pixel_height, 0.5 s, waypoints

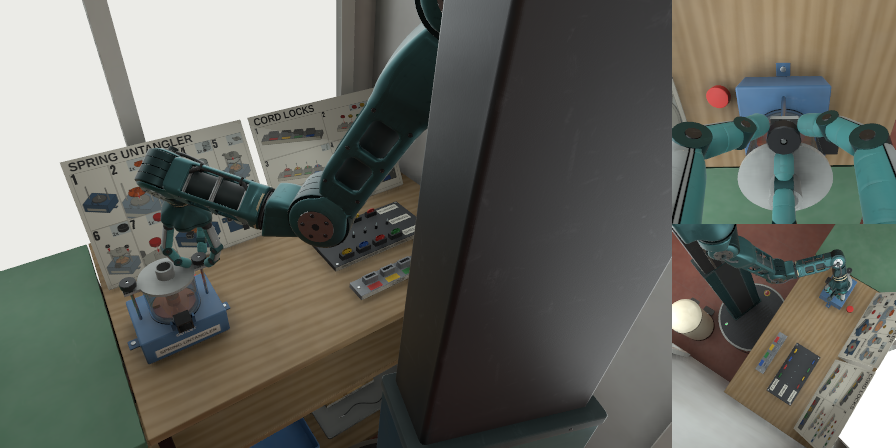R -271 598 688, 0 100 0, 2 0 -100, 30, tips 0 -23 151, 19 11 152, -22 12 152. Base. Camera 759, 0 60 80, 100 0 0

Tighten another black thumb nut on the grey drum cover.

R198255161500473500504t500498501i502501500m499500500 B500500500
